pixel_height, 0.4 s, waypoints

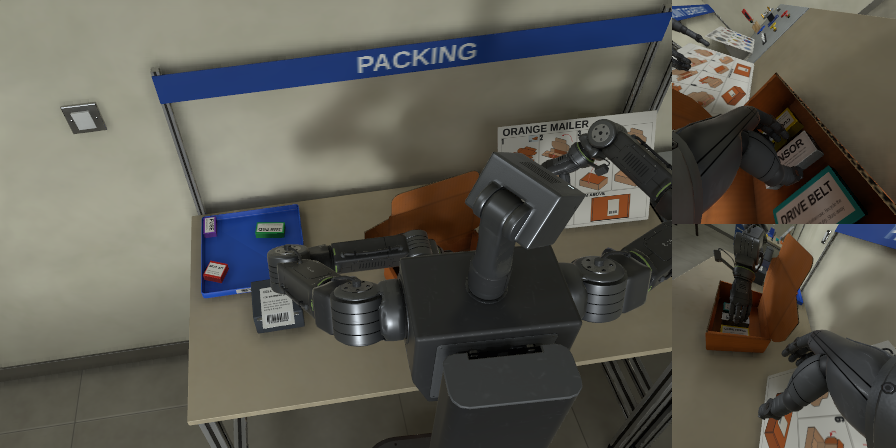R 466 1132 1033, -5 98 -21, -97 0 24, 70, tips 12 -2 105, 18 80 105, 3 81 106, -10 81 103, -23 80 90. L 224 1286 888, 1 100 0, -94 1 -35, 44, tips 12 -13 105, 18 -67 105, 3 -73 106, -10 -67 102, -23 -68 92. Base. Camera 1327, -4 76 65, 100 5 0

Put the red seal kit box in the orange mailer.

R547195195500500500499t500500500i500500500m500500500r500500500l499501499 L421273110499500501498t500500500i500501500m500506499r500500500l500500500 B500500500
